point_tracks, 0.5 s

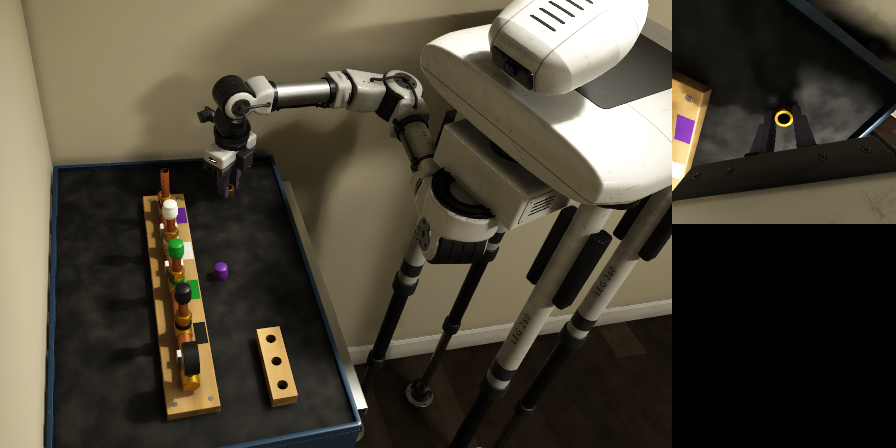R -226 -77 1355, -16 71 69, 51 -53 67, 23. Base. Camera 923, 15 -71 -69
0: (230.1, 140.7, 1.273)
1: (220.8, 191.5, 1.341)
2: (233.7, 181.3, 1.370)
base: (0.000, 0.000, 0.000)

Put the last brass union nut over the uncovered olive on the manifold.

0: (227.7, 117.4, 1.227)
1: (222.2, 168.8, 1.302)
2: (227.6, 163.5, 1.316)
